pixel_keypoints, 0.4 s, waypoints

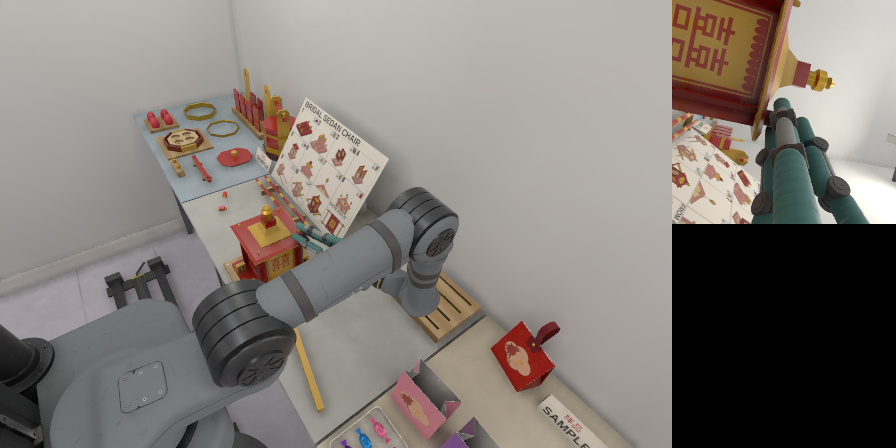R -81 18 803, -84 -42 36, -44 13 -89, 17. Base. Camera 1505, 5 -72 -70

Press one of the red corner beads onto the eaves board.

R508546502468512499462514508 B500500500
